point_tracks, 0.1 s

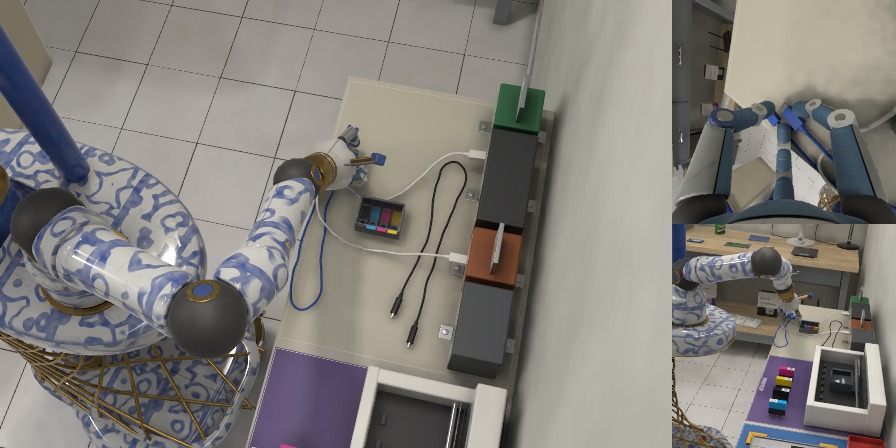R 26 -127 1476, 34 -25 91, -31 88 36, 24, tips 0 -20 147, 17 10 147, -18 10 147. Base. Camera 1303, -4 -43 -90
0: (326.3, 165.3, 1.367)
1: (353.3, 141.7, 1.468)
2: (345.7, 163.9, 1.484)
3: (0.000, -0.020, 0.147)
4: (0.017, 0.010, 0.147)
5: (-0.018, 0.010, 0.147)
base: (0.000, 0.000, 0.000)

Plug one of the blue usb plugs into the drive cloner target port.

0: (326.7, 165.4, 1.374)
1: (353.5, 142.8, 1.475)
2: (346.4, 163.3, 1.490)
3: (0.000, -0.017, 0.147)
4: (0.015, 0.008, 0.147)
5: (-0.015, 0.008, 0.147)
